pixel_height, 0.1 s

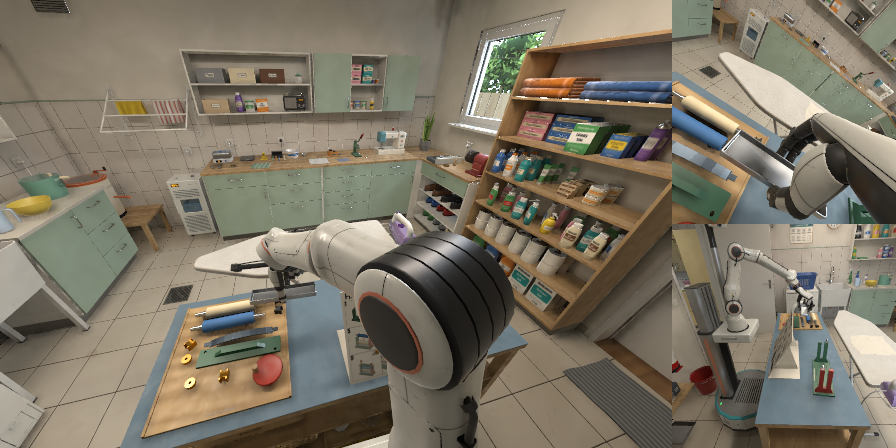R -181 603 538, 1 100 -8, -18 8 98, 51, tips 22 31 176, 33 103 179, 9 104 178, -14 60 79, -31 60 72. Base. Camera 816, 0 53 85, 100 0 0

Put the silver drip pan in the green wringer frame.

R298279227500501499486t501514497i499492499m500493498r500500500l501500500 B500500500
